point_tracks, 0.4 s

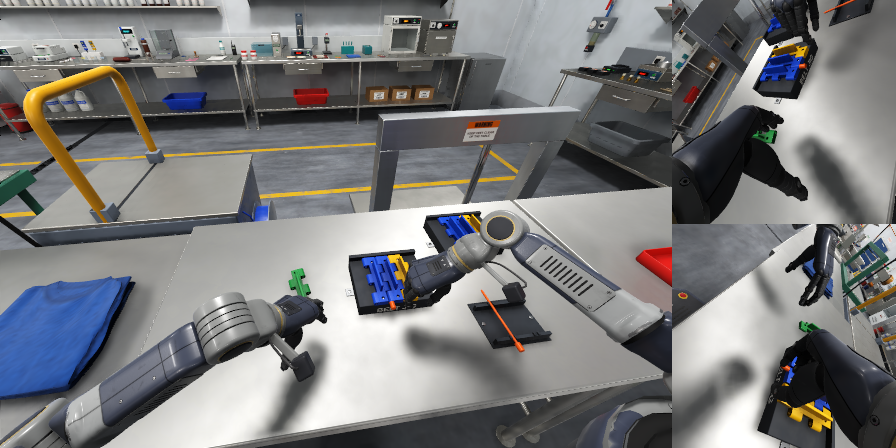R 190 179 591, -1 72 70, -99 8 -10, 17, tips 14 25 125, 15 69 126, 6 44 74, -10 41 66, -21 39 60. L -64 236 535, 0 77 64, -56 53 -63, 96, tips 15 12 123, 21 -106 124, 4 -106 125, -13 -107 122, -28 -104 102. Base. Camera 620, 0 -77 -64
0: (433.4, 270.8, 0.507)
1: (426.7, 301.4, 0.593)
2: (411.2, 303.1, 0.589)
3: (0.014, 0.025, 0.125)
4: (0.015, 0.069, 0.126)
5: (0.006, 0.044, 0.074)
6: (-0.010, 0.041, 0.066)
7: (-0.021, 0.039, 0.060)
10: (298.3, 305.2, 0.458)
11: (284.3, 363.1, 0.498)
12: (320.6, 316.9, 0.572)
13: (0.015, 0.012, 0.123)
14: (0.021, -0.106, 0.124)
15: (0.004, -0.106, 0.125)
16: (-0.013, -0.107, 0.122)
17: (-0.028, -0.104, 0.102)
base: (0.000, 0.000, 0.000)

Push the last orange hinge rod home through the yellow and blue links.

0: (488.4, 278.5, 0.487)
1: (474.1, 310.5, 0.569)
2: (458.7, 312.4, 0.566)
3: (0.015, 0.025, 0.125)
4: (0.015, 0.069, 0.125)
5: (0.006, 0.043, 0.075)
7: (-0.020, 0.039, 0.060)
10: (298.7, 305.0, 0.458)
11: (284.6, 362.9, 0.498)
12: (320.8, 316.8, 0.572)
